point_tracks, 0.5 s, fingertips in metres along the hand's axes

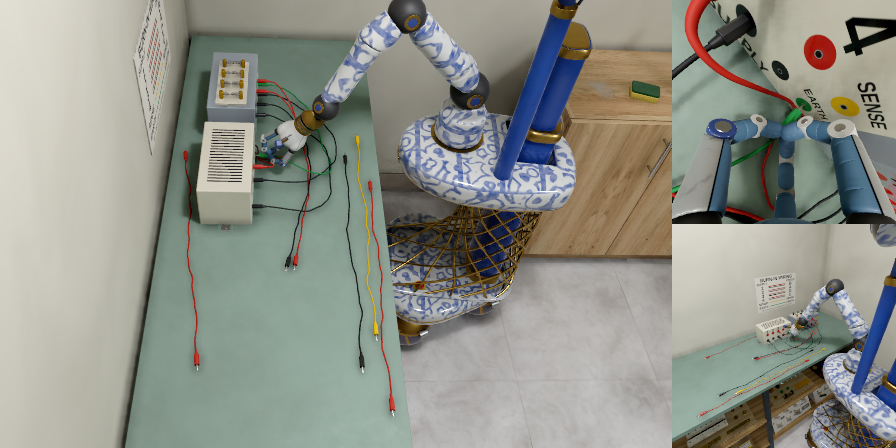R -197 -201 1939, -68 46 58, -32 -89 33, 1, tips 0 -10 133, 5 2 131, -7 7 133. Base. Camera 1397, 7 -65 -76
0: (293.9, 132.1, 1.869)
1: (268.7, 157.2, 1.935)
2: (266.6, 151.0, 1.942)
3 thumb: (0.000, -0.010, 0.133)
4 index: (0.005, 0.002, 0.131)
5 middle: (-0.007, 0.007, 0.133)
base: (0.000, 0.000, 0.000)

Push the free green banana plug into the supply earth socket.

0: (297.3, 134.0, 1.881)
1: (268.0, 156.5, 1.938)
2: (266.1, 150.1, 1.944)
3 thumb: (0.000, 0.004, 0.122)
4 index: (-0.008, -0.005, 0.118)
5 middle: (0.009, -0.006, 0.117)
